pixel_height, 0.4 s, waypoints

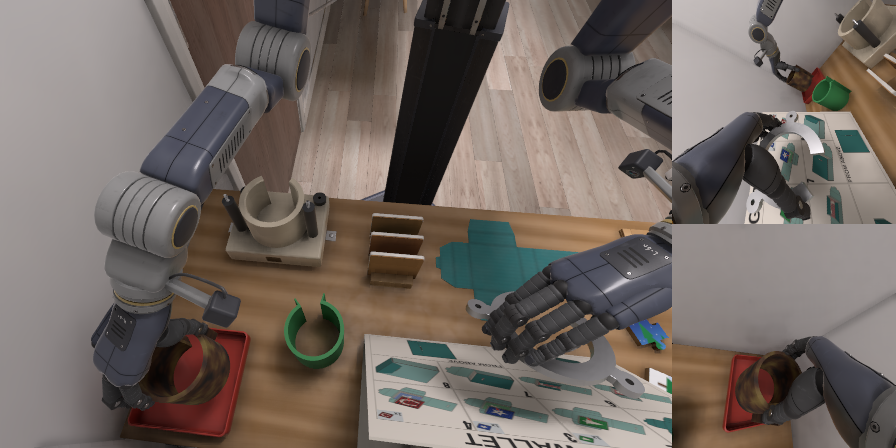R -227 475 67, 1 100 1, -56 2 -83, 88, tips 14 -5 125, 24 98 125, 6 99 126, -10 43 56, -22 42 51. L 224 388 86, -17 90 -41, 97 22 8, 96, tips 15 23 118, 21 -110 122, 4 -110 123, -13 -106 122, -27 -101 104. Base. Camera 640, -2 86 50, 100 2 0

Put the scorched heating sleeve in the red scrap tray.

R159366146499503501485t501521502i497484501m500492500r500500500l500500500 L543330252t496490503i497515504m500505501r503506501l500499499 B500500500
